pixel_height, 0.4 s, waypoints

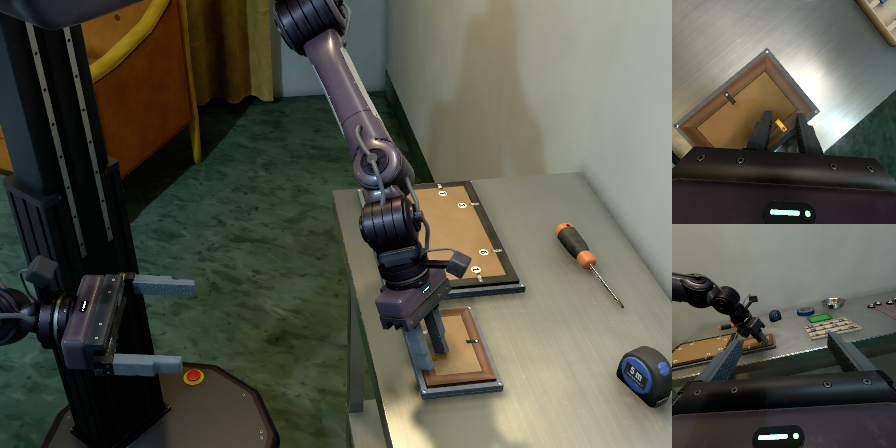R -185 650 682, 100 7 2, 1 7 -100, 110. L 138 819 801, 32 91 -26, -60 -2 -80, 30. Camera 858, 0 59 81, 100 0 0

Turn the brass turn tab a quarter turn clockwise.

R177323208500500500500 L431358034499500500500
